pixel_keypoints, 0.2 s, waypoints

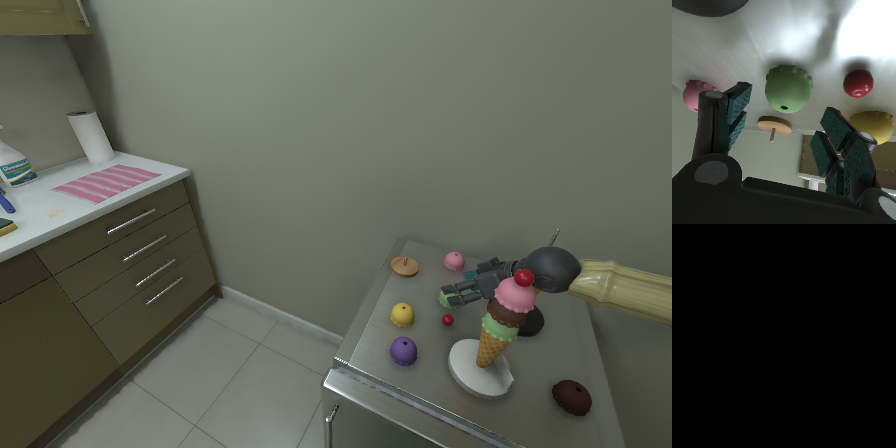R 321 164 747, -36 34 87, -83 31 -47, 77. Base. Camera 621, 0 -83 -56

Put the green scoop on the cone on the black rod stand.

R653587538627586532604610535 B500500500
